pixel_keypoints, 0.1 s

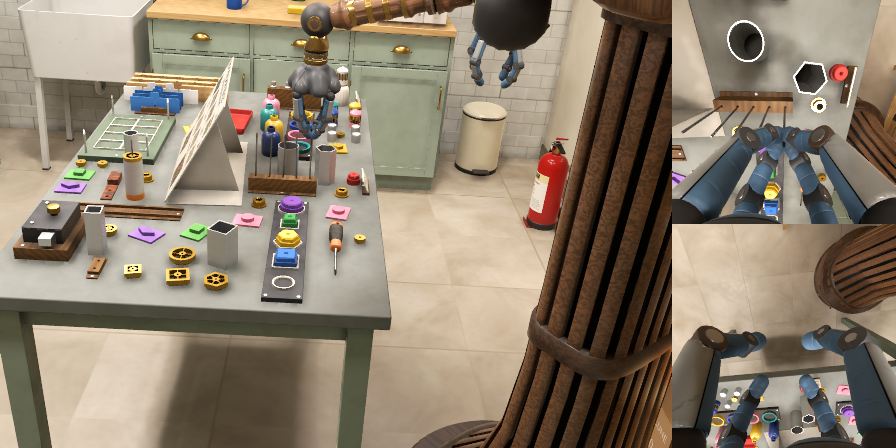R 412 -388 1955, -6 88 47, -78 25 -57, 69, tips 0 -45 179, 44 0 179, 0 44 179, -44 0 179. L -62 -237 1895, -7 87 48, 69 -31 65, 0, tips 0 8 179, 8 -1 179, 0 -10 179, -10 0 179. Base. Camera 872, 6 -88 -48

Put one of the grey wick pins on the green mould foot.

R661212500664276499644283501t500500500i500500500m500501500r499500500 L477280490478347490472350490t500486492i478500487m500521487r522500486
